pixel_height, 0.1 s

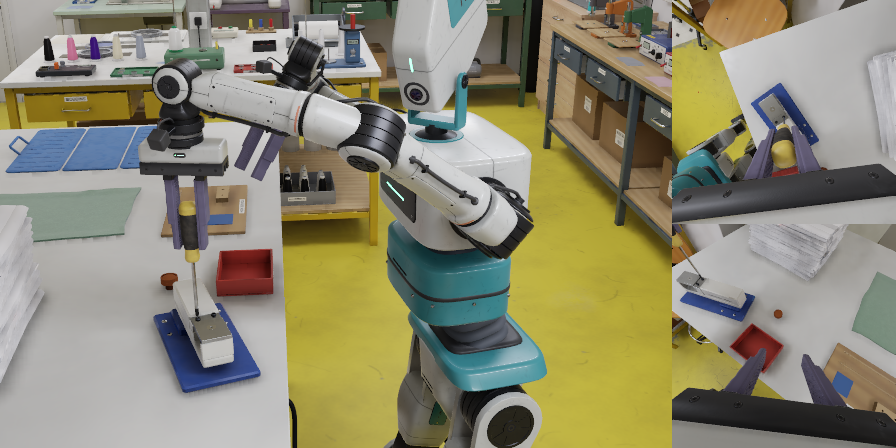R -184 590 1675, -46 84 -29, -53 0 85, 66. L -240 567 1267, -1 100 0, -100 -1 8, 29. Base. Camera 791, -1 39 92, 100 1 0

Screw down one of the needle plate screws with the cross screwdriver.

L190239225500443500481 B500500500
